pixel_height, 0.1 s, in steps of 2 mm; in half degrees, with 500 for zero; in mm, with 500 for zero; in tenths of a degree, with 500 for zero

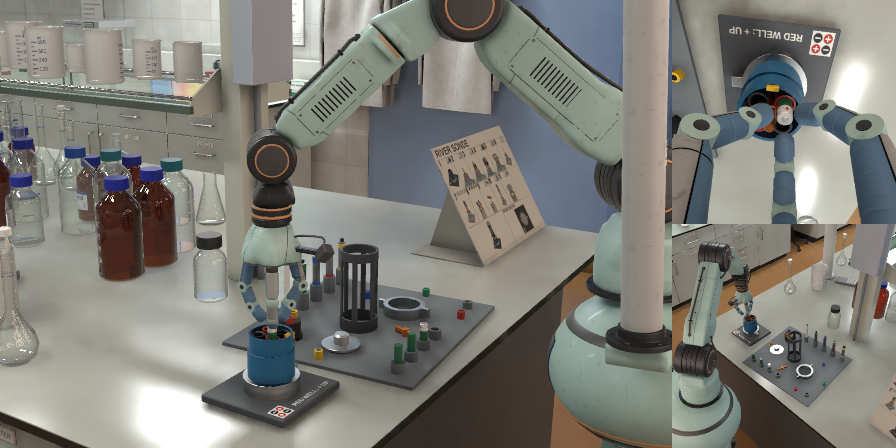R -96 498 1247, -1 100 1, -83 0 -56, 21, tips 0 -19 146, 16 9 146, -16 10 146. Base. Camera 1446, 0 27 96, 100 -1 0

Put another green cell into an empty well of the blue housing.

R282298485500500500501t500500500i500500500m500500500 B500500500
